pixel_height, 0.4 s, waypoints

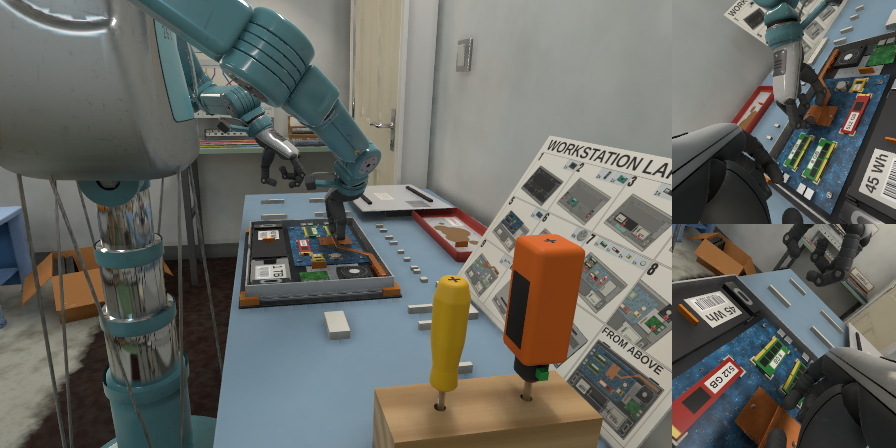R 1 316 908, -1 100 0, -19 0 98, 12, tips 17 28 107, 17 67 109, 6 43 74. L -122 239 1034, -1 100 0, -96 -1 28, 17, tips 17 -24 106, 17 -69 108, 6 -43 75. Base. Camera 348, 0 30 95, 100 0 0

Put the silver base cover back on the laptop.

R335236035500500500499t500500499i500498499m500500501 L282187109500500500501t500500500i500500499m500500500 B500500500
